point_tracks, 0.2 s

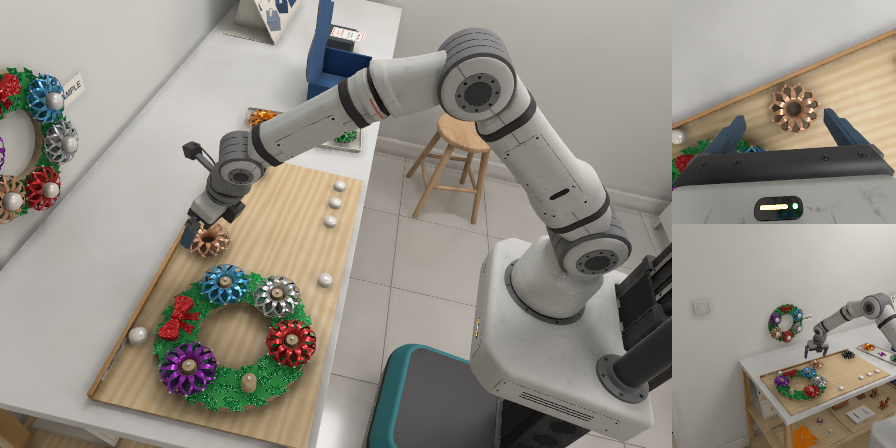R -257 -1 915, -46 47 75, 46 -59 66, 106. Camera 1591, 14 -68 -72
0: (222.4, 190.8, 0.825)
1: (183.7, 242.5, 0.873)
2: (225.0, 204.7, 0.956)

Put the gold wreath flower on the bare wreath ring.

0: (223.2, 193.8, 0.855)
1: (185.3, 242.4, 0.904)
2: (226.9, 206.6, 0.987)
